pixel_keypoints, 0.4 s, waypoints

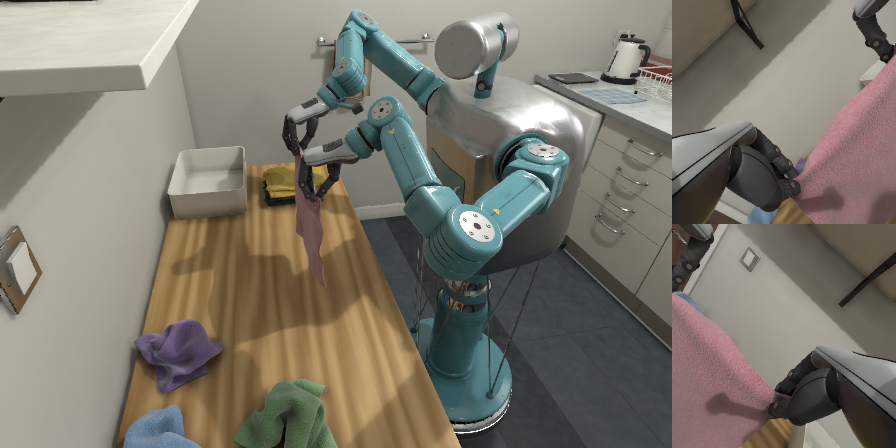R -103 -189 1060, -24 85 46, -90 -2 -43, 0, tips 15 38 125, 21 48 125, 4 47 125. L -50 -63 874, -26 81 53, 96 17 21, 0, tips 15 -33 123, 21 -46 124, 4 -43 123. Base. Camera 772, 0 -83 -56

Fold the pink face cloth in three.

R472322503467391504459390504t506543476i496473485m502486491 L492381508484460508475457508t505463481i496525485m502509494 B500500500
